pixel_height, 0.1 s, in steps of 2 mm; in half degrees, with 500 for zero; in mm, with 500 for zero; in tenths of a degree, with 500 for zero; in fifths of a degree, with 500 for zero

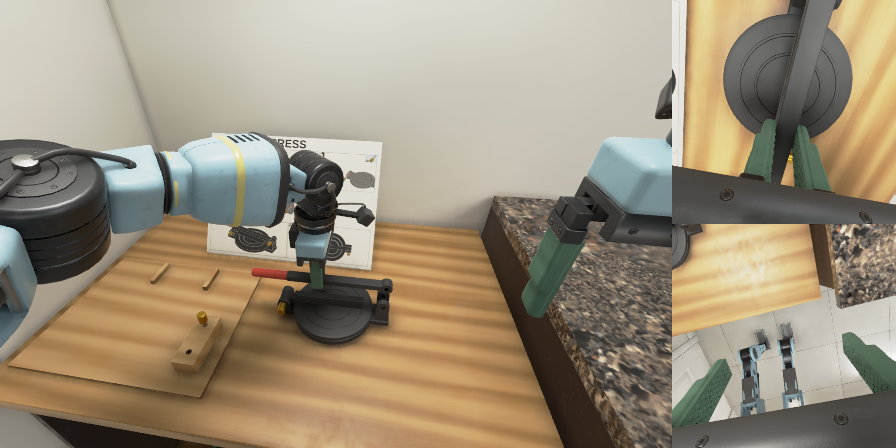R 215 183 156, 1 100 1, 99 0 -17, 110. L -34 417 429, 0 100 -1, -13 -1 -99, 18. Base. Head 8 34. Camera 1313, 0 56 83, 100 0 0

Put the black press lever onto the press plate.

R623306565 L316279445500500500483
